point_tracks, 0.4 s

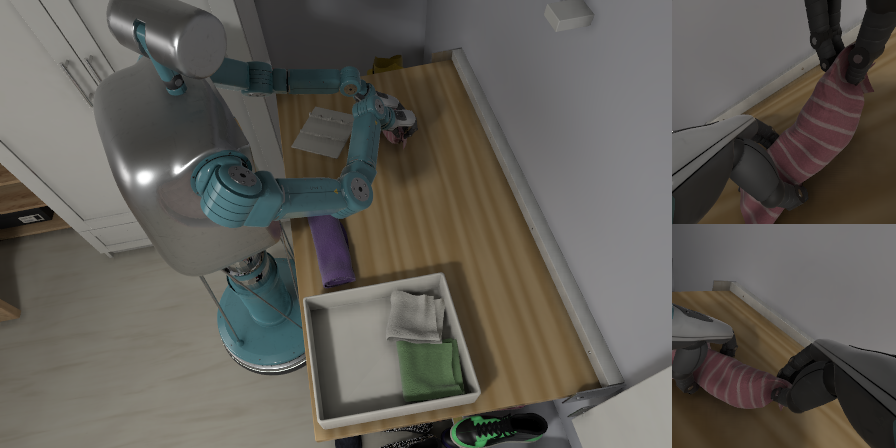R 197 -277 1396, 8 35 93, 95 -31 4, 1, tips 16 41 123, 22 56 125, 4 58 125. L 181 -329 1524, 18 65 74, -95 32 -4, 53, tips 15 -12 124, 21 -79 125, 4 -80 125. Base. Camera 1915, -11 -54 -84
0: (401.7, 110.0, 1.283)
1: (396.2, 133.7, 1.395)
2: (402.5, 131.7, 1.396)
3: (0.016, 0.041, 0.123)
4: (0.022, 0.056, 0.125)
5: (0.004, 0.058, 0.125)
10: (385.4, 93.7, 1.436)
11: (378.7, 128.0, 1.523)
12: (399.4, 121.2, 1.526)
13: (0.015, -0.012, 0.124)
14: (0.021, -0.079, 0.125)
15: (0.004, -0.080, 0.125)
base: (0.000, 0.000, 0.000)

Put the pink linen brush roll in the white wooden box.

0: (401.8, 109.9, 1.284)
1: (396.4, 133.6, 1.395)
2: (402.6, 131.6, 1.396)
3: (0.017, 0.058, 0.116)
4: (0.021, 0.046, 0.121)
5: (0.005, 0.052, 0.123)
10: (385.6, 94.5, 1.438)
11: (383.5, 127.1, 1.525)
12: (395.2, 123.3, 1.527)
13: (0.016, -0.033, 0.122)
14: (0.021, -0.065, 0.124)
15: (0.004, -0.071, 0.124)
